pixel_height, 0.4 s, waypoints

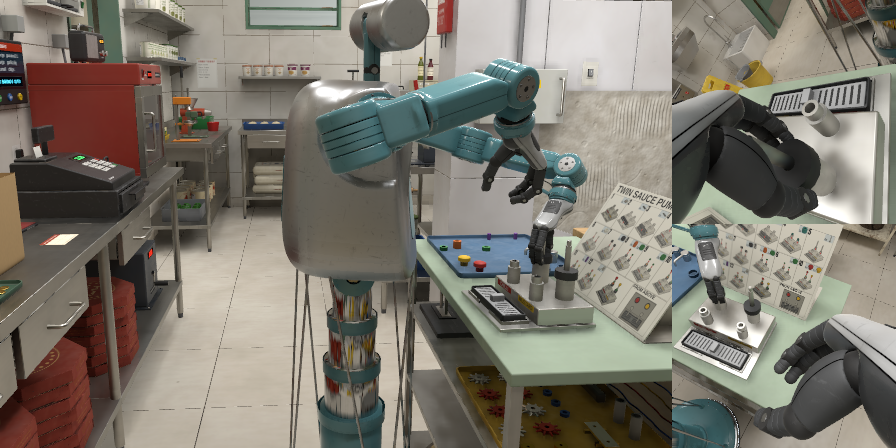R 303 194 1094, -35 83 43, 93 33 14, 40, tips 15 19 125, 21 74 125, 4 74 125. L 502 414 1416, 1 100 4, 62 -4 79, 50, tips 16 -14 125, 24 -79 125, 6 -79 125. Base. Camera 529, 0 23 97, 100 0 0

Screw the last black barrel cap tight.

R501189334500500500499t500500500i500499500m500500499 L541255115499409497505t499503500i500497500m500498500 B500500500
